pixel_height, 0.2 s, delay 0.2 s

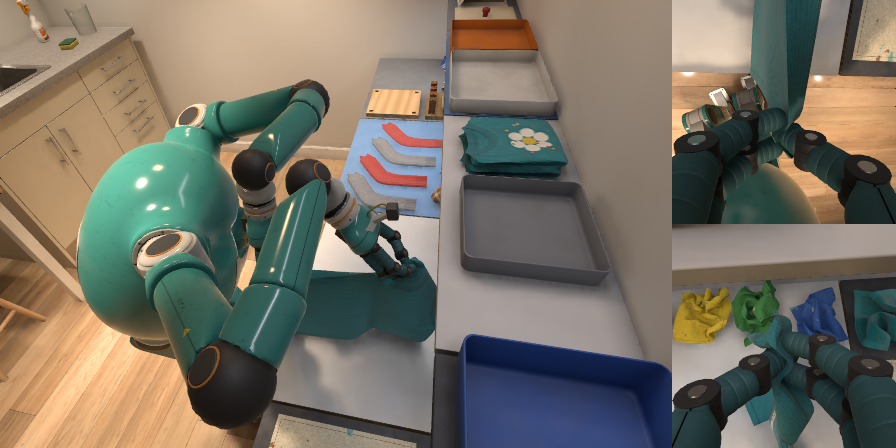R 84 538 418, 65 74 -15, -22 0 -98, 0, tips 0 -6 146, 12 7 147, -12 5 146. L -178 613 478, -3 98 -17, -21 -17 -96, 0, tips 0 5 146, 12 -7 146, -12 -7 147. Base. Camera 877, -5 71 70, 100 7 0

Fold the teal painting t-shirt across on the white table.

R404263345500500500501t500530480i500475486m500478487 L270268270499500500500t500470480i500524487m500524487
